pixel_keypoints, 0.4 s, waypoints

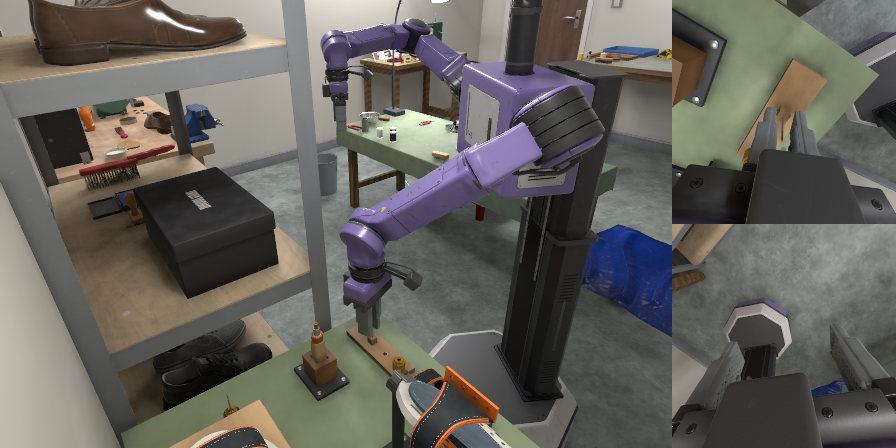R 12 -309 1349, 6 88 48, -8 -47 88, 94. L 65 199 881, 6 88 48, 59 -42 69, 18. Base. Camera 1454, -6 -88 -48

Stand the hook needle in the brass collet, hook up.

R501285500 L530575500535644493530653507
